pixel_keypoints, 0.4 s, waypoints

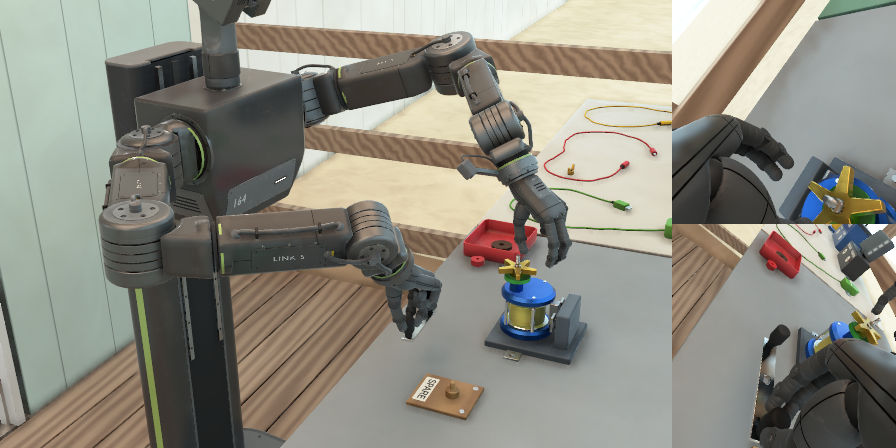R 105 141 1239, 3 91 41, 69 -32 65, 10, tips 12 27 104, 20 49 105, 5 50 105, -9 36 47, -18 35 42. L 307 44 1301, 3 92 40, -65 -28 70, 40, tips 12 -16 104, 20 -69 106, 5 -68 106, -8 -34 55, -18 -33 50. Base. Camera 720, -3 -92 -40

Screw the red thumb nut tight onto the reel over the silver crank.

R632428488626545494634538489t501511497i499494497m501493497r500500500l500500500 L676403581658499574686511582t501502500i500508500m500505499l500500500 B500500500
